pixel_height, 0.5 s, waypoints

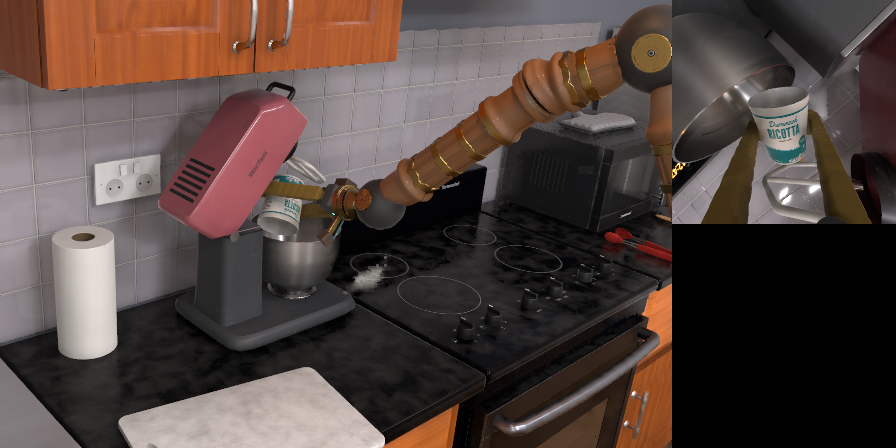R -85 569 1577, -65 27 71, -70 -58 -42, 86. Camera 806, 3 36 93, 100 -8 0

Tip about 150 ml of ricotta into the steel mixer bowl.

R274194249499501499490
